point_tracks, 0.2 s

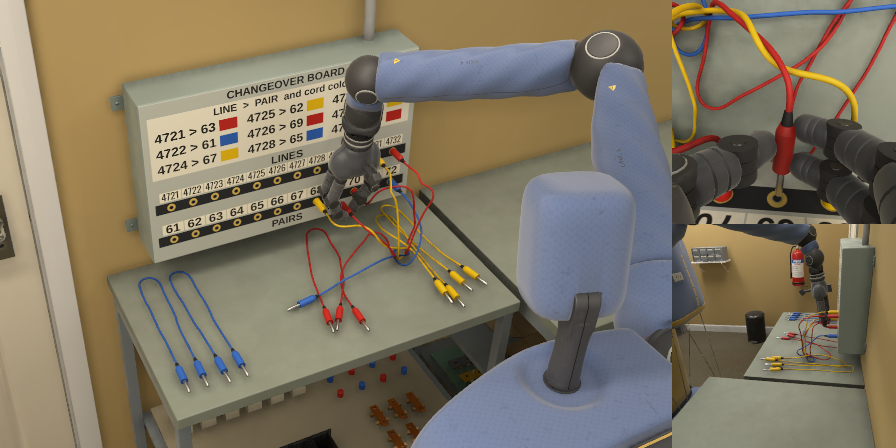R 24 -39 2017, -11 70 71, -88 27 -40, 9, tips 0 -16 176, 15 16 178, -15 15 178. Base. Camera 1312, 3 -80 -60
0: (353.2, 163.0, 1.932)
1: (352.1, 203.1, 2.023)
2: (340.3, 206.6, 2.011)
3: (0.000, -0.016, 0.176)
4: (0.015, 0.016, 0.178)
5: (-0.015, 0.015, 0.178)
base: (0.000, 0.000, 0.000)

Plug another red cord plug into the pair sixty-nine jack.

0: (351.5, 161.4, 1.938)
1: (348.5, 201.8, 2.027)
2: (340.4, 204.2, 2.019)
3: (0.000, -0.004, 0.171)
4: (0.015, 0.006, 0.174)
5: (-0.015, 0.004, 0.174)
